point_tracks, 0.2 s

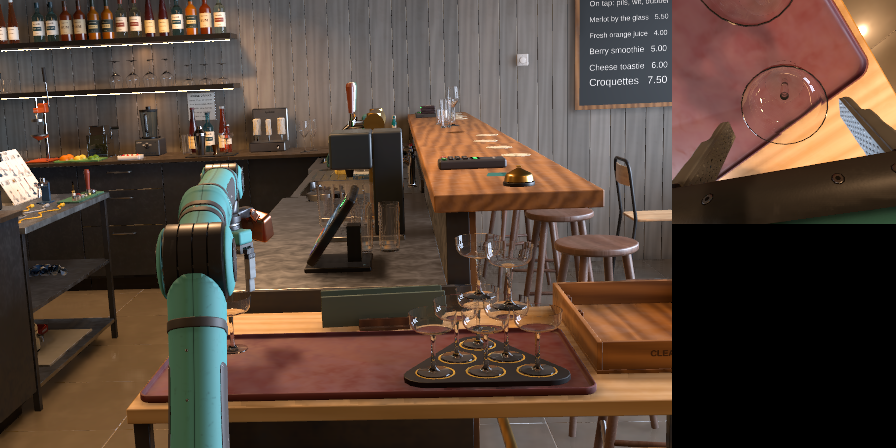R -236 131 1930, 4 99 17, -85 -5 52, 106. Camera 599, -4 -98 -17
0: (224.6, 229.0, 1.910)
1: (251.1, 285.0, 1.898)
2: (205.9, 280.2, 1.963)

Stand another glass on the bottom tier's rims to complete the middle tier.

0: (223.3, 230.0, 1.911)
1: (249.6, 286.1, 1.898)
2: (204.5, 281.1, 1.964)
